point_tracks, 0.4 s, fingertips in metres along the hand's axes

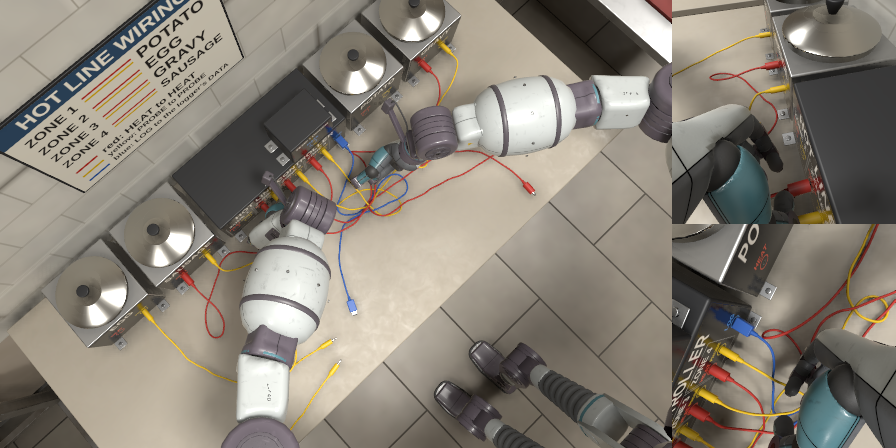R 47 -92 1207, -74 57 37, 30 -22 93, 14, tips 24 34 133, 26 83 135, 9 54 93. L -152 -18 1225, -6 -33 94, 61 -76 -23, 14, tips 24 -34 133, 26 -83 135, 9 -54 93. Base. Camera 1260, -2 -17 -98
0: (396.2, 150.6, 1.163)
1: (353.5, 183.9, 1.191)
2: (357.3, 181.8, 1.222)
3 thumb: (0.024, 0.034, 0.133)
4 index: (0.026, 0.083, 0.135)
5 middle: (0.009, 0.054, 0.093)
10: (266.5, 233.0, 1.112)
11: (274.0, 209.6, 1.222)
12: (265.5, 220.7, 1.229)
13 thumb: (0.024, -0.034, 0.133)
14 index: (0.026, -0.083, 0.135)
15 middle: (0.009, -0.054, 0.093)
base: (0.000, 0.000, 0.000)

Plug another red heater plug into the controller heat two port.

0: (396.1, 150.5, 1.163)
1: (353.4, 183.8, 1.191)
2: (357.2, 181.7, 1.223)
5 middle: (0.009, 0.054, 0.092)
10: (270.9, 232.9, 1.132)
11: (277.3, 211.8, 1.243)
12: (270.9, 220.7, 1.249)
13 thumb: (0.024, -0.038, 0.133)
14 index: (0.027, -0.077, 0.135)
15 middle: (0.008, -0.054, 0.092)
